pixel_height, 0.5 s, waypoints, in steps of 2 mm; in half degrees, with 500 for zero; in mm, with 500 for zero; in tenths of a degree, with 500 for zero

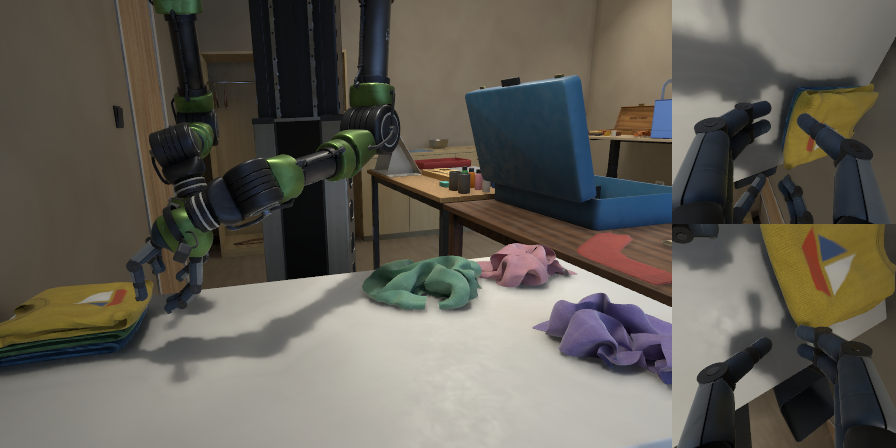R -326 262 768, -38 90 -21, -92 -37 8, 26, tips 0 -22 146, 12 21 147, -12 21 147. L -298 262 638, -47 88 -2, -86 -46 -23, 28, tips 0 23 146, 12 -22 147, -12 -22 146. Base. Camera 1149, -1 24 97, 100 4 0

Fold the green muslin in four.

R160230481504487452499t500500500i500500500m500500500 L150253481497502464499t500500500i500499500m500500500 B500500500
